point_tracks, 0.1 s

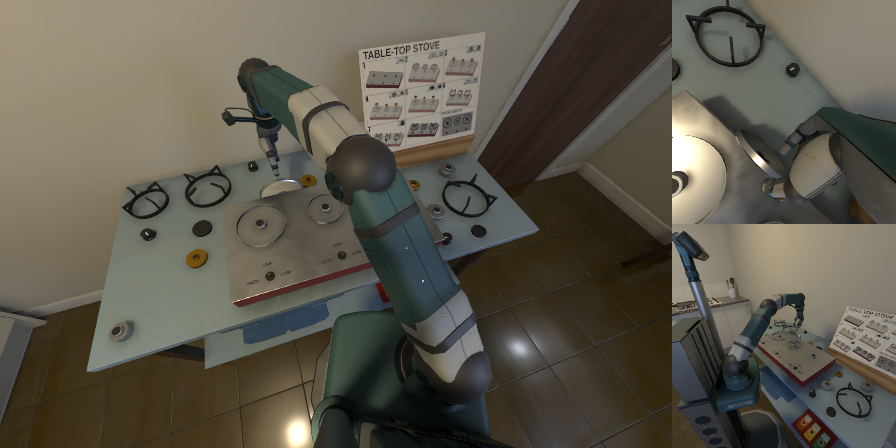R -174 -155 692, 19 90 38, -27 -32 91, 24, tips 15 20 124, 16 74 125, 6 43 74. Base. Camera 658, 0 -54 -84
0: (261.9, 125.0, 0.646)
1: (275.0, 170.1, 0.672)
2: (274.3, 168.3, 0.712)
3: (0.015, 0.020, 0.124)
4: (0.016, 0.074, 0.125)
5: (0.006, 0.043, 0.074)
base: (0.000, 0.000, 0.000)

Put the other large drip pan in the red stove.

0: (261.4, 124.0, 0.651)
1: (273.4, 168.9, 0.672)
2: (273.6, 167.6, 0.712)
4: (0.015, 0.074, 0.125)
5: (0.006, 0.043, 0.075)
